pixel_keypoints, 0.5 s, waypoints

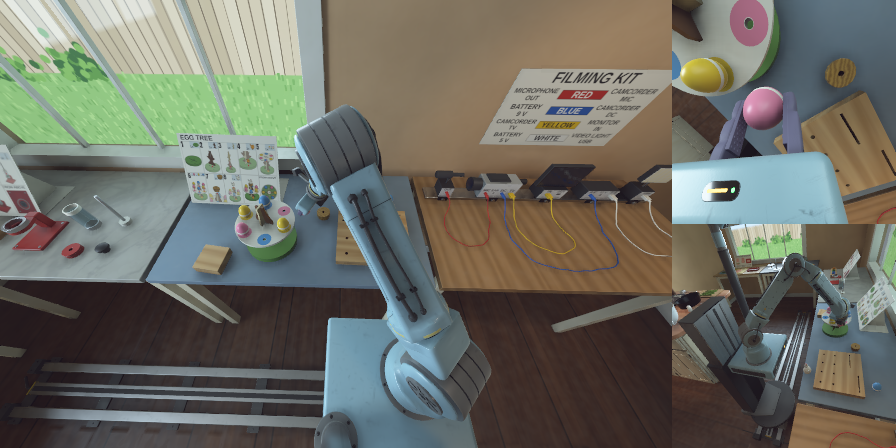R -101 -71 799, -41 37 83, 47 -70 54, 39. Base. Head 2 53. Camera 776, 0 -61 -80

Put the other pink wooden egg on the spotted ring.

R457435544445468538451455531 B500500500 E500500
